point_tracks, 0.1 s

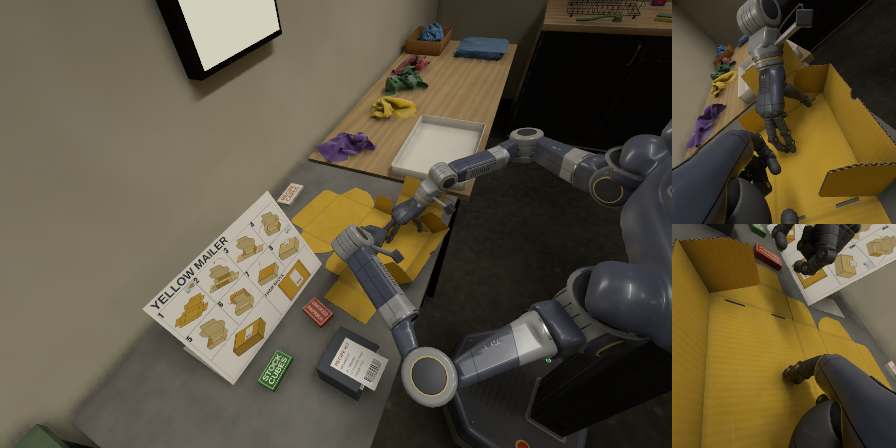R 230 36 1071, 5 69 72, -95 25 -17, 96, tips 15 -15 122, 24 106 124, 6 108 125, -10 40 66, -21 39 60. L 119 89 919, 11 61 78, -43 74 -51, 24, tips 16 -20 106, 16 -74 108, 6 -44 74, -10 -40 66, -22 -39 60. Base. Camera 834, -8 -68 -72
0: (406.5, 208.2, 0.984)
1: (417.8, 229.3, 1.081)
2: (386.7, 237.9, 1.061)
3: (0.015, -0.015, 0.122)
4: (0.024, 0.106, 0.124)
5: (0.006, 0.108, 0.125)
6: (-0.010, 0.040, 0.066)
7: (-0.021, 0.039, 0.060)
10: (375.0, 229.2, 0.825)
11: (372.8, 259.4, 0.908)
12: (378.2, 247.7, 0.930)
13: (0.016, -0.020, 0.106)
14: (0.016, -0.074, 0.108)
15: (0.006, -0.044, 0.074)
16: (-0.010, -0.040, 0.066)
17: (-0.022, -0.039, 0.060)
base: (0.000, 0.000, 0.000)

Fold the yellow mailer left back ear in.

0: (406.2, 211.7, 0.997)
1: (417.0, 232.4, 1.093)
2: (387.5, 240.8, 1.074)
3: (0.015, -0.007, 0.123)
5: (0.006, 0.106, 0.127)
10: (357.3, 235.2, 0.842)
11: (356.1, 263.4, 0.928)
12: (361.3, 251.5, 0.950)
16: (-0.010, -0.040, 0.067)
17: (-0.020, -0.039, 0.060)
